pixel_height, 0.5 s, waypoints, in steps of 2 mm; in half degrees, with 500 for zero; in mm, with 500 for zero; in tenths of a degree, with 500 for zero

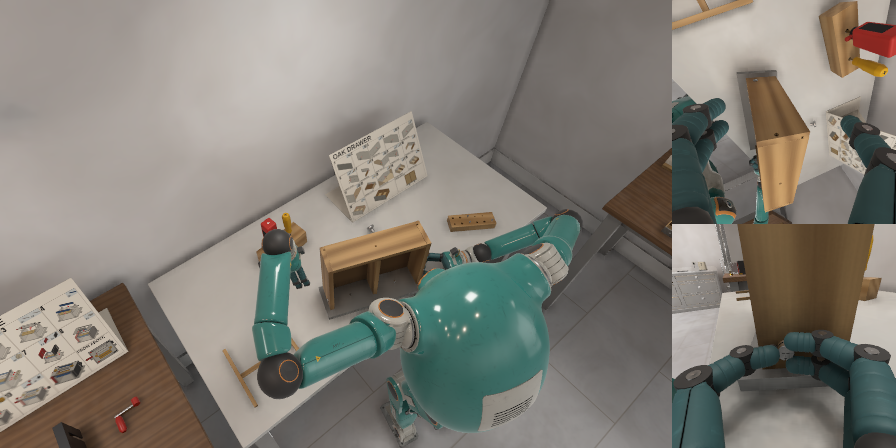R 289 1349 793, -96 4 -28, -28 0 96, 4, tips 0 -12 129, 12 8 130, -12 9 130. L -129 1067 656, 10 93 34, -29 -30 91, 110, tips 0 65 145, 12 -63 147, -12 -63 147. Base. Camera 1403, -1 80 60, 100 2 0

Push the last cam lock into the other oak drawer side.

R419271025500500500496t500502499i500498499m500497498 L296263168500500500501t500500500i500500500m500500500
